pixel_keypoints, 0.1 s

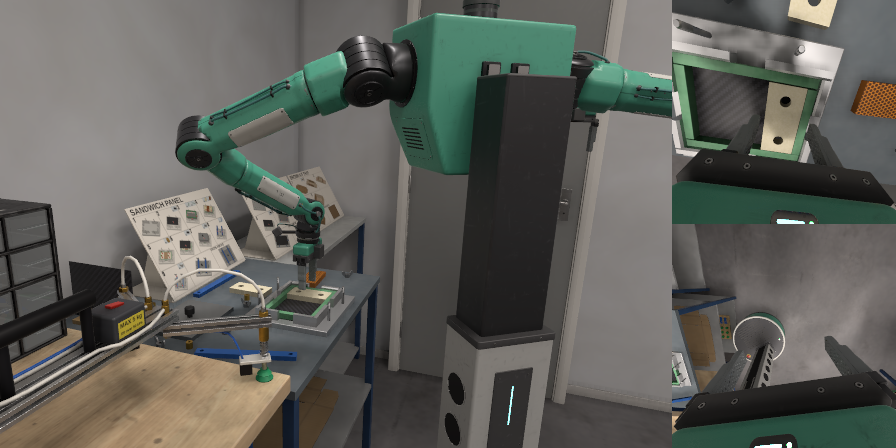R 701 -232 1404, -2 97 23, 100 4 -7, 110. L -83 166 1358, -3 97 23, 32 -21 92, 66. Base. Camera 550, 2 -97 -24

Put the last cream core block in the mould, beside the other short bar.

R736323500708383500752385500 L456518511462570511450584511
